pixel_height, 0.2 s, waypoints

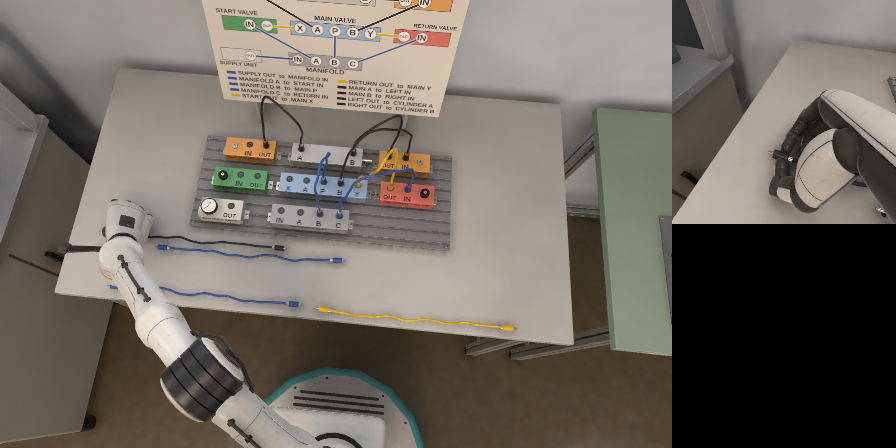R -599 1232 402, -52 85 1, 10 5 99, 0, tips 24 51 155, 26 83 156, 9 62 105, -14 57 94, -30 55 85. Base. Camera 1230, 0 95 32, 100 0 0

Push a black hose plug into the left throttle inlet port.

R110232000499500500501t500502498i501496499m500500499r500500500l500500499
